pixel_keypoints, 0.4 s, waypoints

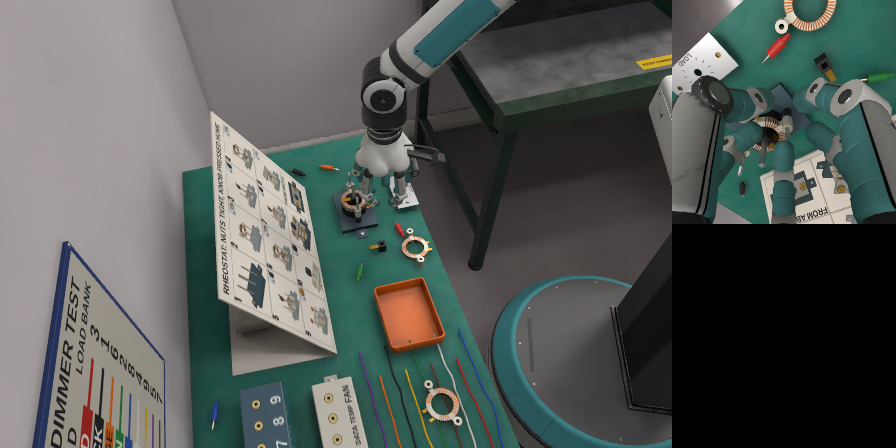R 96 -64 1008, 8 62 78, -97 21 -7, 36, tips 0 -25 146, 24 -8 147, 15 21 147, -16 22 147, -25 -8 147. Camera 884, -7 -62 -78

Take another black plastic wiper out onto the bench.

R517359535530422531509429532t500505498i493502497m495493497r505494497l507502497
